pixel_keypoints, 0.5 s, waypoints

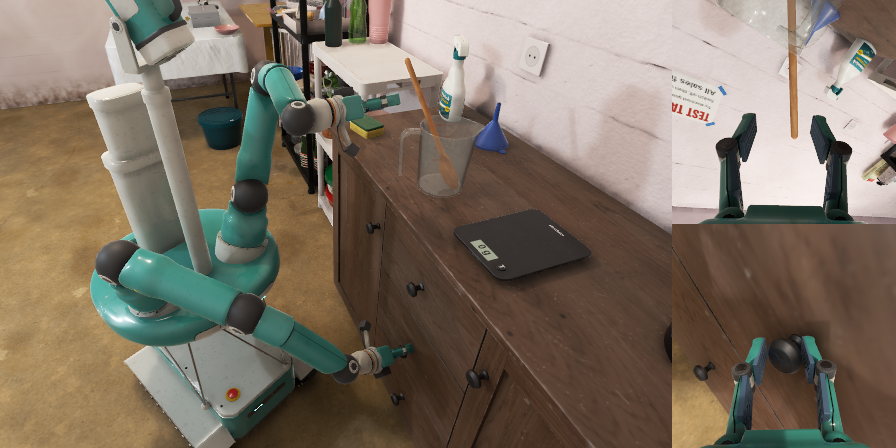R 192 366 1198, 73 2 68, 61 -46 -64, 38. L 120 -290 991, 87 -28 41, -45 -10 89, 60. Camera 1111, 0 -79 -61

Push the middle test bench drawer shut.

R539701501557694505574684497 L506330500540321500559313500
